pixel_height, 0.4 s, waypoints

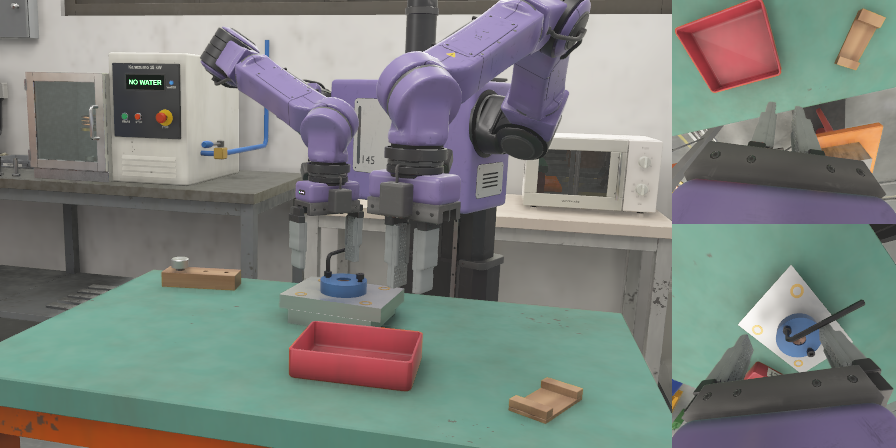R -10 259 1098, -1 100 -1, 83 1 56, 94. L 90 206 774, 0 100 0, 78 0 -63, 24. Base. Camera 360, 0 18 98, 100 -2 0

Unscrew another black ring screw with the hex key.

R266259102501512499501 L408278154500500501500 B500500500
